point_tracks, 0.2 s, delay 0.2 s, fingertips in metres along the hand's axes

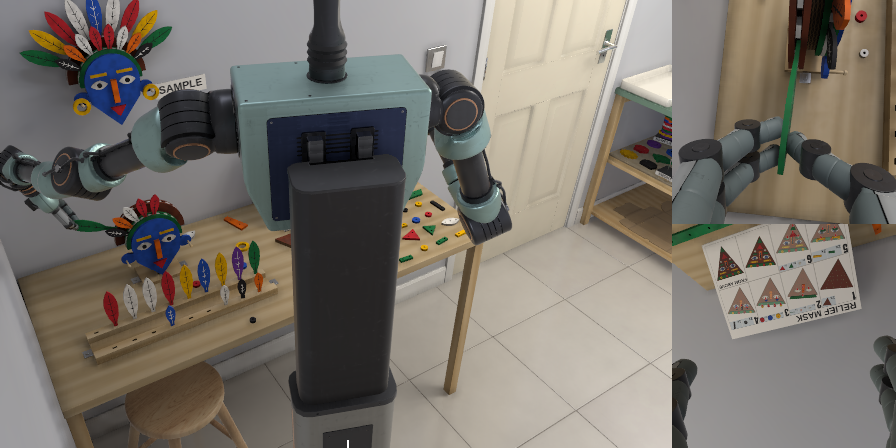R 116 -278 1677, -36 7 93, -93 10 -36, 126, tips 0 -75 146, 12 74 147, -12 74 147. L -685 0 1644, 29 58 76, 55 55 -63, 0, tips 0 8 144, 12 -7 146, -12 -7 146. Base. Camera 1979, 1 -81 -58
0: (399.1, 107.3, 1.565)
1: (403.2, 116.9, 1.703)
2: (353.5, 119.2, 1.650)
3 thumb: (0.000, -0.075, 0.146)
4 index: (0.012, 0.074, 0.147)
5 middle: (-0.012, 0.074, 0.147)
10: (41.7, 194.4, 1.552)
11: (72.5, 224.9, 1.637)
12: (70.2, 220.7, 1.650)
13 thumb: (0.000, 0.008, 0.144)
14 index: (0.012, -0.007, 0.146)
15 middle: (-0.012, -0.007, 0.146)
base: (0.000, 0.000, 0.000)

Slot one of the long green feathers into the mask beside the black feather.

0: (399.2, 107.3, 1.565)
1: (403.3, 116.9, 1.703)
2: (353.6, 119.2, 1.651)
10: (45.9, 194.8, 1.559)
11: (76.6, 225.1, 1.644)
12: (74.3, 220.9, 1.657)
13 thumb: (0.000, -0.010, 0.135)
14 index: (0.012, 0.008, 0.139)
15 middle: (-0.012, 0.009, 0.139)
